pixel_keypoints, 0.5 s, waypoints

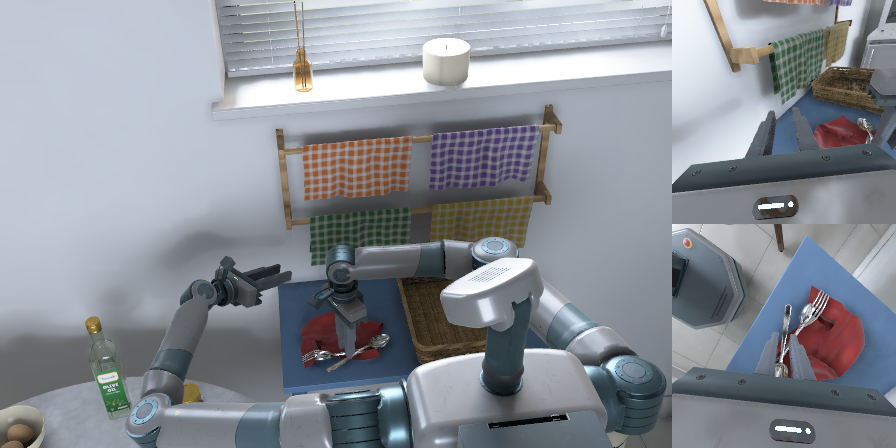R 26 302 1829, 5 81 58, -52 -47 71, 20. L -140 125 1890, 68 -18 71, 71 38 -59, 31. Base. Camera 1364, -5 -81 -58

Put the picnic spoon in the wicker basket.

R505645507511705507502691507 L409588500 B500500500
